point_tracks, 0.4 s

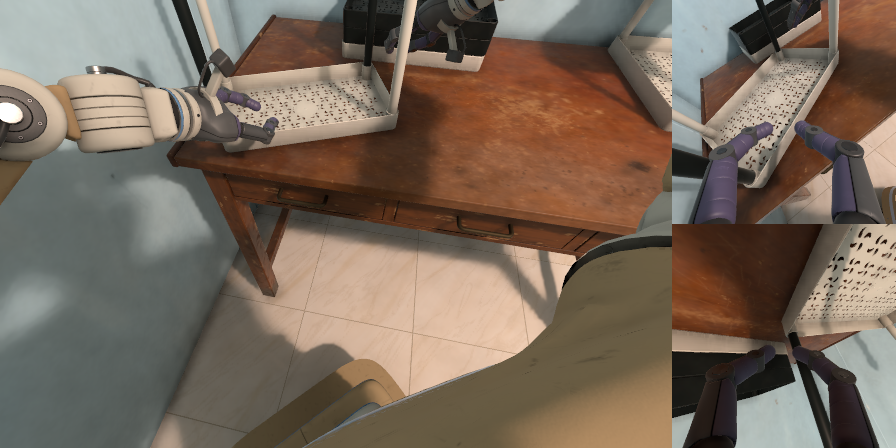R 129 -361 637, -50 2 87, -85 20 -49, 19, tips 0 -18 145, 0 18 146. L -120 -179 506, 44 -30 84, 71 69 -12, 24, tips 0 20 146, 0 -20 147. Camera 402, 0 -58 -82
0: (444.5, 11.9, 0.533)
1: (404.6, 48.2, 0.647)
2: (390.4, 46.7, 0.628)
3: (0.000, -0.018, 0.145)
4: (0.000, 0.018, 0.146)
10: (202.1, 114.0, 0.404)
11: (270.5, 122.2, 0.503)
12: (252.0, 104.7, 0.508)
13: (0.000, 0.020, 0.146)
14: (0.000, -0.020, 0.147)

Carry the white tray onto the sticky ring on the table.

0: (493.4, 5.6, 0.512)
1: (443.2, 44.6, 0.625)
2: (429.7, 42.9, 0.606)
10: (153.8, 128.9, 0.356)
11: (240.2, 135.1, 0.454)
12: (220.2, 115.6, 0.460)
13: (0.000, 0.021, 0.146)
14: (0.000, -0.021, 0.147)
